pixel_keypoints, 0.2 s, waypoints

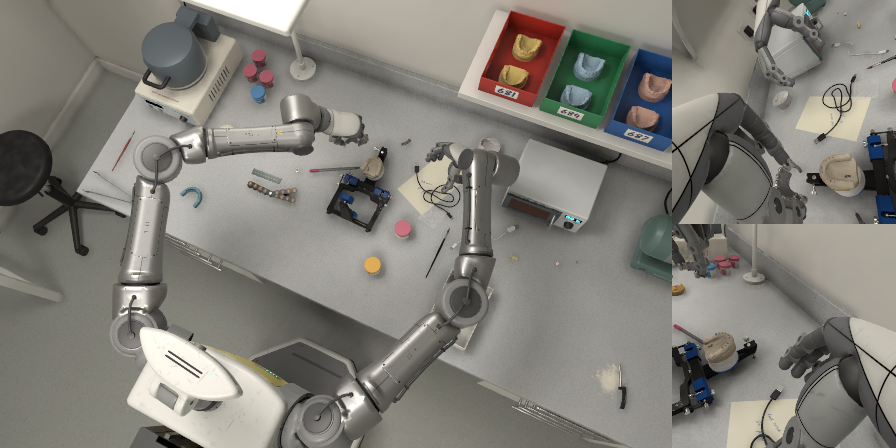R 279 -139 1524, -32 42 85, -25 -90 35, 82, tips 11 2 134, 25 100 136, 7 100 135, -11 100 132. L 44 -225 1530, 15 18 97, -99 7 14, 25, tips 14 -21 134, 17 -77 136, 7 -48 68, -11 -46 60. Base. Camera 1599, -12 -30 -95

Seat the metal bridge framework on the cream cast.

R626389498609451497597399499t500500500i500500500m500500500r500500500 L519365512519386511530386511t500488498i501511498m500500501r500500500 B500500500
